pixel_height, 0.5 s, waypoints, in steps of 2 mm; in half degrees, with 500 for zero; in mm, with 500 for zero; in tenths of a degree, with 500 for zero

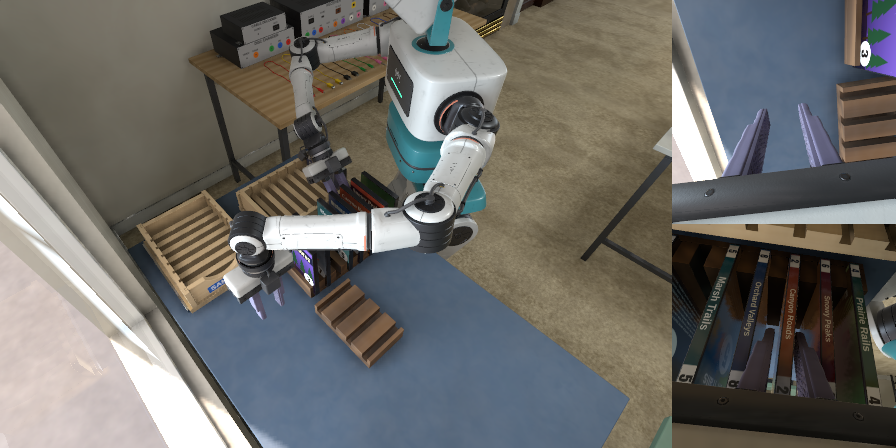R 31 807 727, 44 74 -51, 76 0 64, 25. L -152 765 406, 0 100 0, 75 0 66, 38. Base. Camera 1693, -1 77 64, 100 1 0

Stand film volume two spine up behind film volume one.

R349211442499499500485 L270305464500500499500 B500500500
